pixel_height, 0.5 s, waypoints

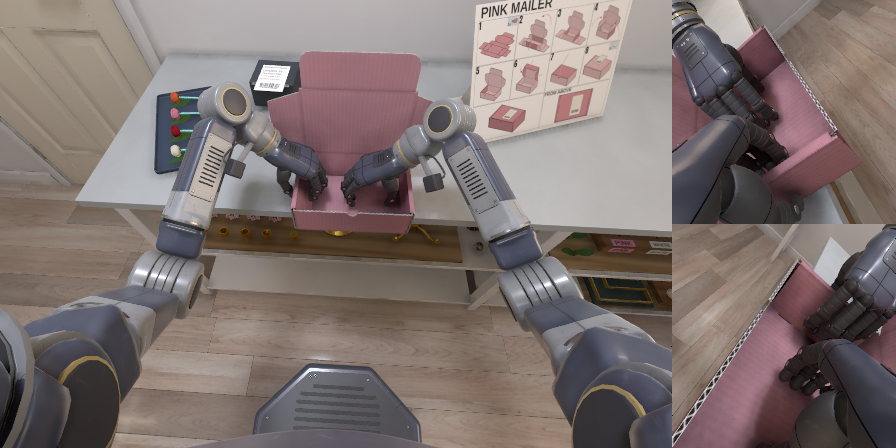R 75 548 408, 0 100 1, -100 0 5, 63, tips 16 7 124, 21 85 125, 4 84 124, -13 86 122, -28 88 109. L -74 532 414, -2 100 0, -100 -2 4, 24, tips 15 -29 124, 21 -67 125, 4 -69 125, -12 -68 122, -28 -66 109. Base. Camera 564, 0 84 54, 100 0 0

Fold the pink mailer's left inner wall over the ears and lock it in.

R369199015500500500498t499502500i500499500m500501501r500500500l500499500 L301193030500500500483t501492498i500508499m500504500r500502500l500503500 B500500500
